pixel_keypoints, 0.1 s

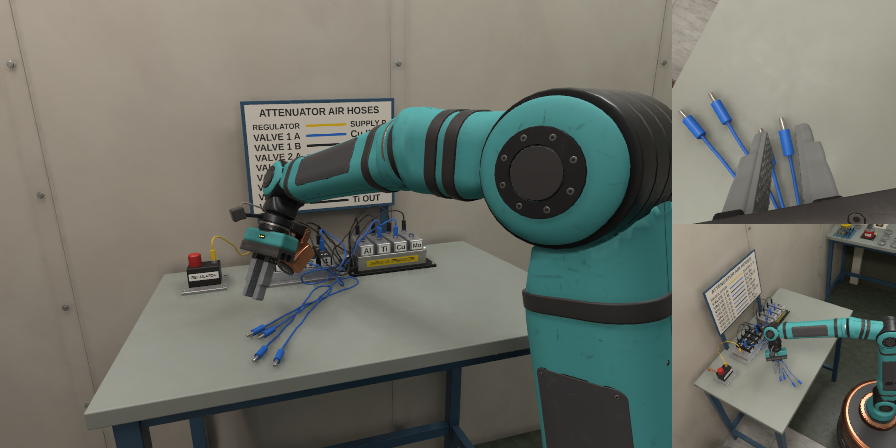R -159 132 739, -27 95 -16, -77 -12 62, 20. Camera 380, -4 -97 -24

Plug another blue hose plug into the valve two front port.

R436538503421629493408621493
